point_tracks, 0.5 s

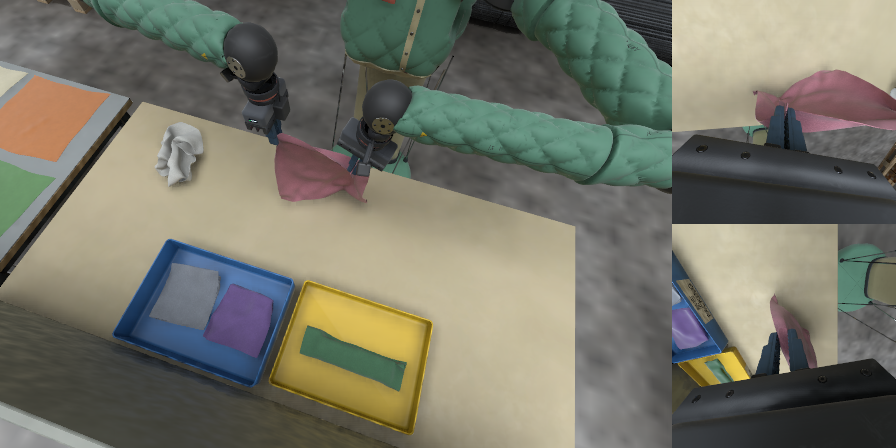R -140 -204 708, 2 41 91, 32 -87 38, 13. L 43 -132 717, -22 32 92, -85 -52 -2, 3. Base. Camera 847, 4 -39 -92
0: (262.5, 93.7, 0.599)
1: (271.7, 140.4, 0.702)
2: (277.3, 129.6, 0.714)
10: (370.1, 136.8, 0.606)
11: (349.0, 164.1, 0.716)
12: (357.4, 169.3, 0.717)
base: (0.000, 0.000, 0.000)

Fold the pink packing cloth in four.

0: (250.3, 72.4, 0.532)
1: (264.7, 126.8, 0.636)
2: (269.9, 117.5, 0.646)
10: (372.3, 132.4, 0.565)
11: (343.3, 159.0, 0.671)
12: (350.9, 164.1, 0.674)
